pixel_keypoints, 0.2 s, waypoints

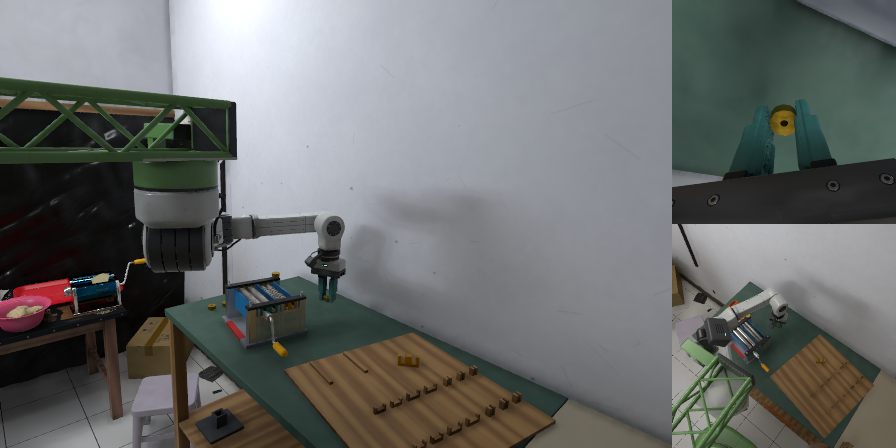R -26 225 1255, -3 98 20, -90 -12 42, 23. Base. Camera 569, 4 -98 -21

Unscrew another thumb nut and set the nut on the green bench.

R497563517498618519494615516 B500500500
